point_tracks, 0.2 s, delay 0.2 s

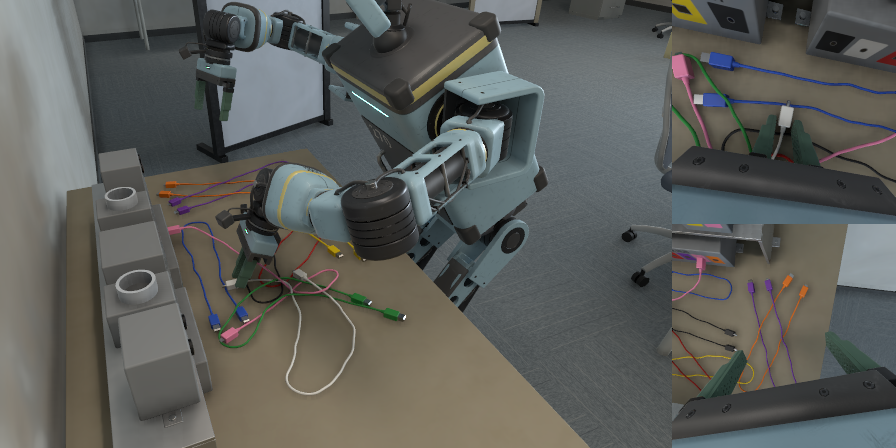R -324 -295 1359, -21 92 34, -69 -38 61, 110. L -196 109 1067, -40 84 36, -34 -51 79, 23. Base. Camera 680, 0 -85 -53
0: (216.2, 62.1, 1.319)
1: (224.2, 115.8, 1.319)
2: (196.9, 103.3, 1.399)
10: (259.6, 226.9, 1.024)
11: (236.9, 270.3, 1.084)
12: (241.1, 282.6, 1.051)
base: (0.000, 0.000, 0.000)

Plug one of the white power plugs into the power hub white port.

10: (259.9, 229.6, 1.027)
11: (237.2, 272.6, 1.088)
12: (241.4, 284.9, 1.054)
